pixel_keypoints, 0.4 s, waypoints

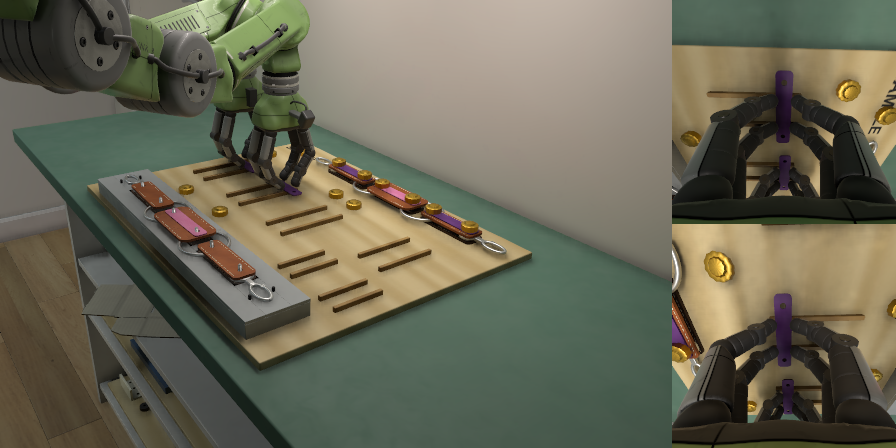R -92 -80 1106, -2 90 43, -81 24 -54, 13, tips 19 -15 147, 18 15 146, -18 15 147, -18 -15 147. L -172 -127 1198, -2 90 43, 81 -24 54, 13, tips 19 15 146, 18 -15 147, -18 -14 146, -18 15 147. Base. Camera 442, 2 -90 -43

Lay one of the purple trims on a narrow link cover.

R444328500453428499439433502t500500500i500498500m500497500r500503500 L403303500413396499400399501t500498500i500503499m500502500r500496499 B500500500
